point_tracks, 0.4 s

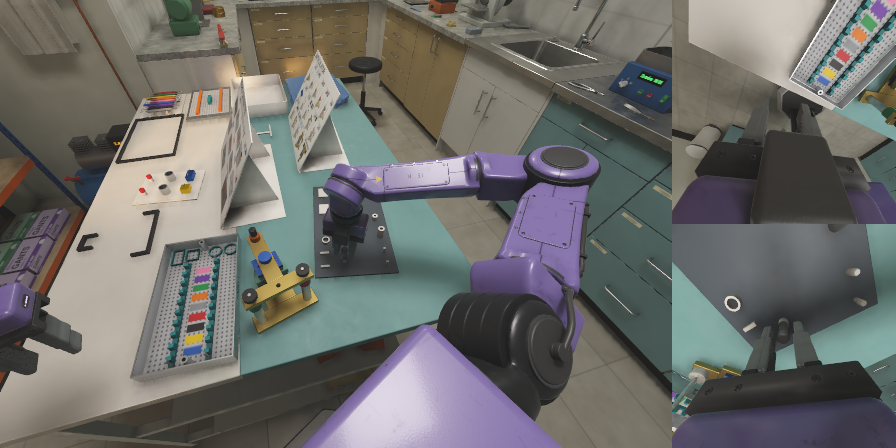R 22 65 670, 0 66 75, 96 21 -18, 28. L -402 179 373, 0 66 75, 86 -39 34, 42. Base. Head -40 49. Camera 600, 0 -66 -75
0: (345.0, 216.7, 0.579)
1: (334.6, 246.7, 0.674)
2: (352.9, 250.9, 0.665)
10: (-42.4, 316.9, 0.283)
11: (74.9, 339.0, 0.383)
12: (21.2, 363.1, 0.362)
base: (0.000, 0.000, 0.000)
head: (-0.698, 0.850)

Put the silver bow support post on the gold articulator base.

0: (345.0, 216.4, 0.579)
1: (338.0, 247.2, 0.672)
2: (349.4, 249.9, 0.666)
10: (-42.4, 317.0, 0.283)
11: (74.9, 339.0, 0.383)
12: (21.2, 363.1, 0.362)
head: (-0.696, 0.850)
